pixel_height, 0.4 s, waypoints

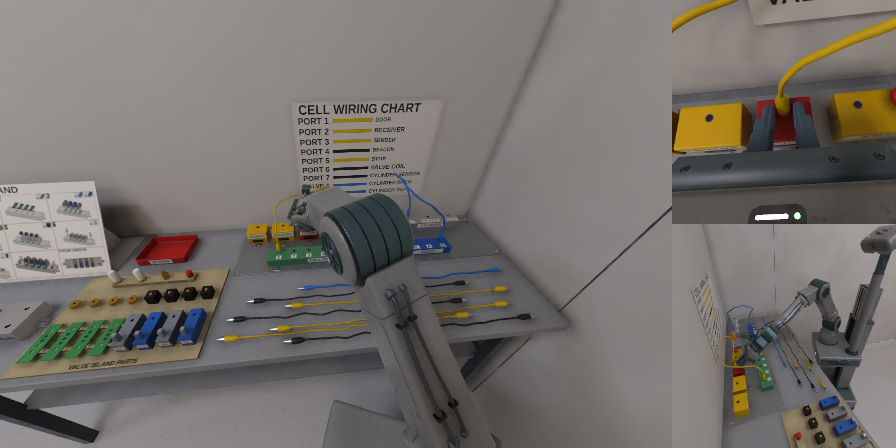R -105 497 671, -6 66 75, 100 0 9, 20. Base. Head 14 37. Camera 579, 0 61 79, 100 0 0

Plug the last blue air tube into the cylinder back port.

R304211193480483478500 B500500500 E500500
